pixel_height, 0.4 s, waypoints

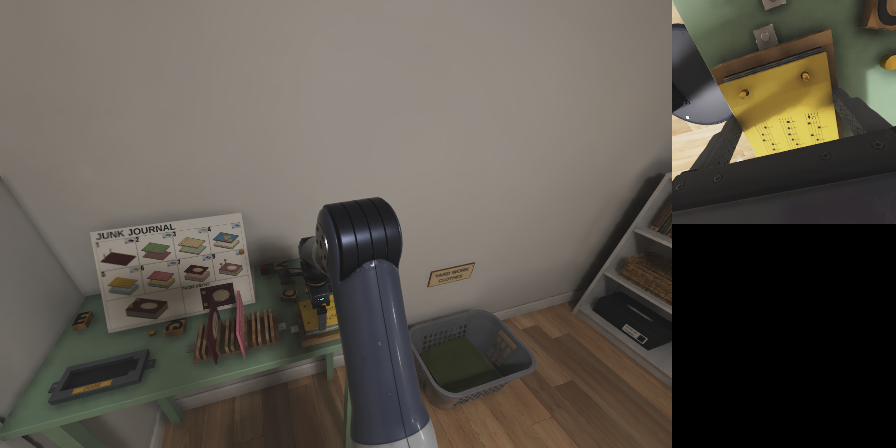R -53 634 538, 0 100 0, -28 0 96, 104. Base. Camera 696, 0 53 85, 100 0 0

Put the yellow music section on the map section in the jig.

R317310059500500500506 B500500500
